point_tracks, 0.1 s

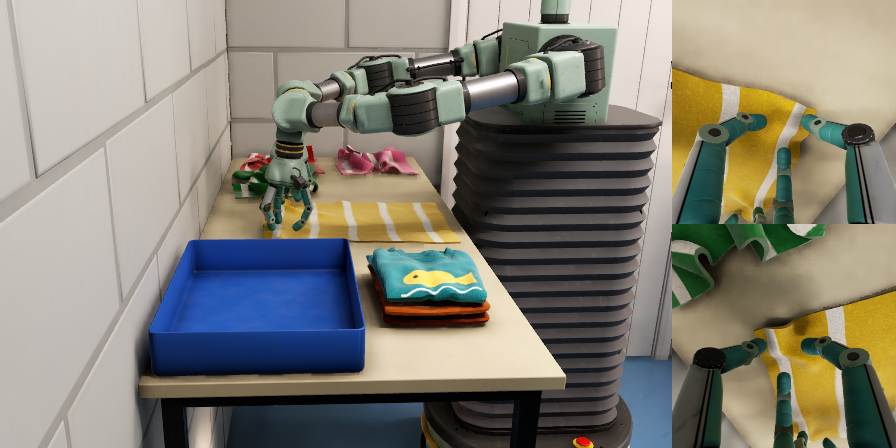R -126 -70 1707, -11 95 30, 74 28 -61, 46, tips 0 -31 147, 27 15 146, -27 16 146. L -118 -4 1508, -12 94 31, -64 17 -75, 45, tips 0 31 147, 27 -15 147, -26 -15 147. Base. Camera 506, 1 -95 -31
0: (288.8, 147.4, 1.671)
1: (275.3, 191.4, 1.727)
2: (293.7, 198.3, 1.687)
3: (0.000, -0.031, 0.147)
4: (0.027, 0.015, 0.146)
5: (-0.027, 0.016, 0.146)
10: (286.5, 168.2, 1.471)
11: (270.8, 223.7, 1.483)
12: (291.6, 218.8, 1.533)
13: (0.000, 0.031, 0.147)
14: (0.027, -0.015, 0.147)
15: (-0.026, -0.015, 0.147)
base: (0.000, 0.000, 0.000)

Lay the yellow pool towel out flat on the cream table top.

0: (288.8, 136.0, 1.662)
1: (275.3, 180.6, 1.718)
2: (293.7, 187.2, 1.678)
4: (0.026, 0.015, 0.146)
5: (-0.027, 0.015, 0.146)
10: (286.5, 155.3, 1.462)
11: (270.9, 211.3, 1.474)
12: (291.6, 206.8, 1.523)
13: (0.000, 0.030, 0.147)
14: (0.027, -0.015, 0.146)
15: (-0.026, -0.016, 0.146)
